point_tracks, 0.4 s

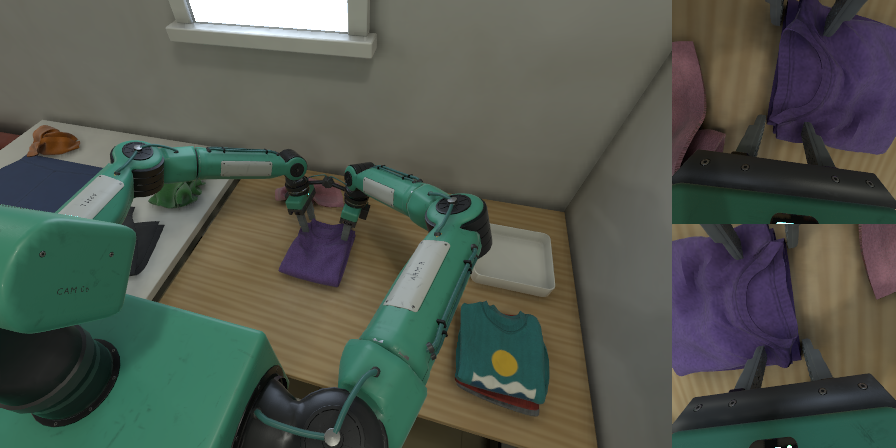R 35 20 1076, -16 69 70, 29 -65 70, 48. L -86 -5 1102, 18 76 62, -29 65 -70, 48. Base. Camera 871, -5 -64 -77
0: (354.1, 200.4, 0.991)
1: (343.4, 236.9, 1.052)
2: (349.3, 222.3, 1.100)
10: (298.2, 189.9, 1.027)
11: (303.8, 228.5, 1.078)
12: (311.3, 214.4, 1.126)
base: (0.000, 0.000, 0.000)

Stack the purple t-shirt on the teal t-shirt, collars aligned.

0: (354.2, 201.0, 0.993)
1: (343.5, 237.5, 1.054)
2: (349.4, 222.8, 1.101)
10: (298.4, 190.2, 1.029)
11: (304.0, 228.8, 1.080)
12: (311.5, 214.7, 1.128)
